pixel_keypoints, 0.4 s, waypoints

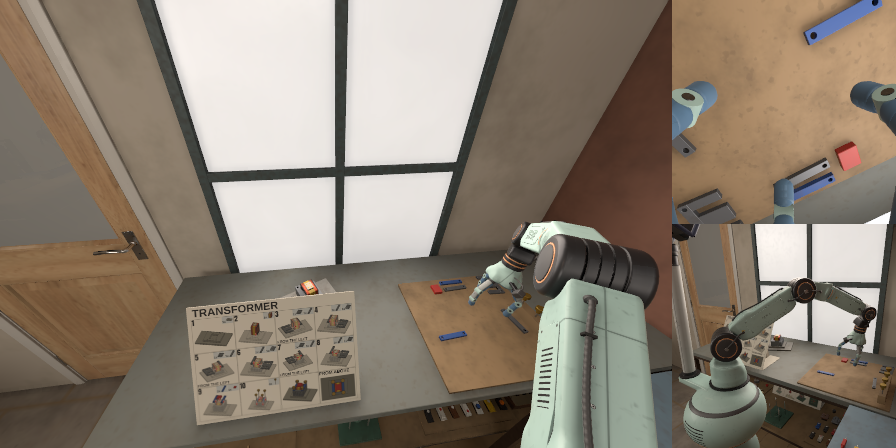R 503 255 750, -21 86 47, -70 -46 55, 107, tips 0 -62 147, 53 30 146, -54 31 146. Base. Camera 734, 0 -85 -53

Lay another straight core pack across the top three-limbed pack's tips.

R700583499701643496655601505t500499500i500500500m500500500 B500500500
